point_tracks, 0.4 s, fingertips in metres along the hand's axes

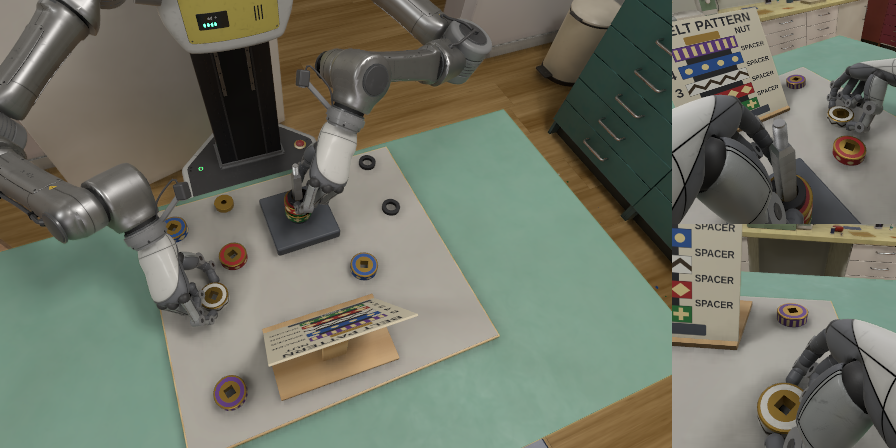R -209 127 766, 48 43 77, 9 85 -53, 31, tips 14 18 124, 16 83 124, 7 47 80, -11 43 71. L -70 -50 788, -52 49 70, -8 -84 53, 27, tips 14 -18 124, 18 -75 124, 7 -47 72, -11 -44 65. Base. Camera 1561, 3 -53 -84
0: (161.1, 272.6, 0.674)
1: (215.7, 282.7, 0.779)
2: (214.0, 310.3, 0.752)
3 thumb: (0.014, 0.018, 0.124)
4 index: (0.016, 0.083, 0.124)
5 middle: (0.007, 0.047, 0.080)
6 ring: (-0.011, 0.043, 0.071)
10: (330.6, 154.8, 0.704)
11: (295.6, 184.5, 0.800)
12: (296.5, 205.6, 0.775)
13 thumb: (0.014, -0.018, 0.124)
14 index: (0.018, -0.075, 0.124)
15 middle: (0.007, -0.047, 0.072)
16 ring: (-0.011, -0.044, 0.065)
base: (0.000, 0.000, 0.000)

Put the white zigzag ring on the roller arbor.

0: (161.6, 272.9, 0.675)
1: (216.0, 283.3, 0.780)
2: (214.4, 310.2, 0.754)
3 thumb: (0.013, 0.019, 0.126)
4 index: (0.016, 0.080, 0.123)
10: (365.9, 132.5, 0.700)
11: (327.5, 159.6, 0.803)
12: (327.4, 187.4, 0.769)
13 thumb: (0.013, -0.009, 0.131)
14 index: (0.016, -0.089, 0.129)
15 middle: (0.007, -0.047, 0.080)
16 ring: (-0.011, -0.043, 0.070)
